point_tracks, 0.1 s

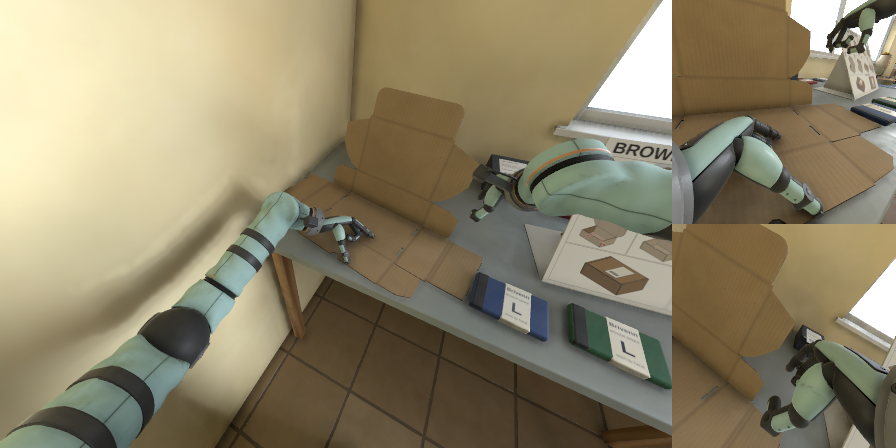R 281 -34 482, -23 50 84, 56 -64 53, 25, tips 14 13 90, 13 65 91, 5 36 63. L 57 57 578, 59 80 11, -66 55 -52, 63, tips 16 11 103, 13 -91 103, 5 -37 62. Base. Head -3 30. Camera 455, 1 -71 -70
0: (527.7, 164.4, 0.382)
1: (471.2, 213.1, 0.470)
2: (476.8, 199.7, 0.494)
3: (0.014, 0.013, 0.090)
4: (0.013, 0.065, 0.091)
5: (0.005, 0.036, 0.063)
10: (329.4, 206.3, 0.565)
11: (347.9, 257.1, 0.557)
12: (368.6, 236.6, 0.600)
13: (0.016, 0.011, 0.103)
14: (0.013, -0.091, 0.103)
15: (0.005, -0.037, 0.062)
base: (0.000, 0.000, 0.000)
head: (-0.052, 0.520)

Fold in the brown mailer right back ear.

0: (526.5, 164.6, 0.385)
1: (470.7, 213.0, 0.474)
2: (476.2, 199.8, 0.497)
10: (331.6, 202.2, 0.556)
11: (352.6, 251.2, 0.556)
12: (368.8, 235.4, 0.586)
13: (-0.007, -0.009, 0.103)
14: (0.012, -0.093, 0.101)
15: (0.005, -0.036, 0.063)
head: (-0.055, 0.520)
